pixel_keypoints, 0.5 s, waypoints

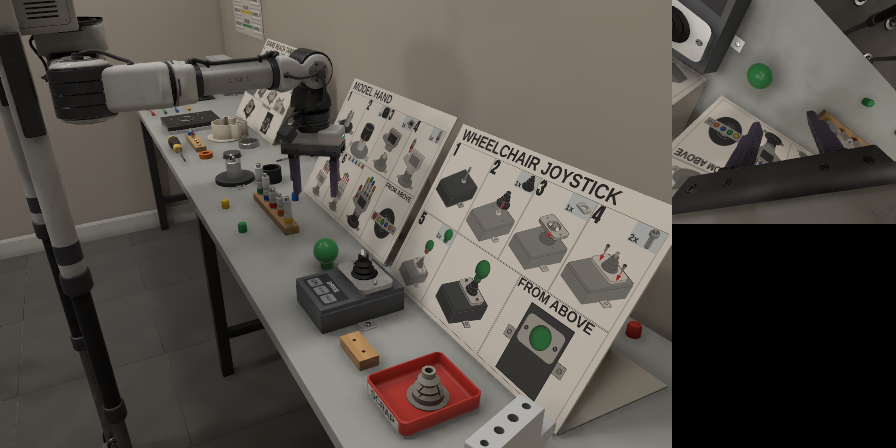R -39 -67 1084, 4 90 44, -97 -8 25, 62. Base. Camera 541, -4 -90 -43

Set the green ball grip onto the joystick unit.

R484391455511487459467484454 B500500500
